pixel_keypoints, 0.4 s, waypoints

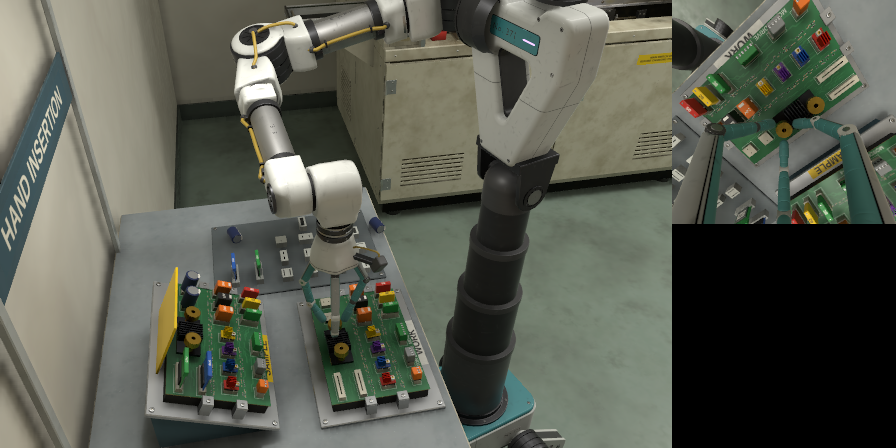R -3 177 1122, -1 80 60, -85 31 -42, 31, tips 0 -22 199, 19 11 199, -19 11 199. Base. Camera 892, -1 -79 -61

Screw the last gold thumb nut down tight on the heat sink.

R497569499500627510494661489t500500500i500500500m501499500 B500500500
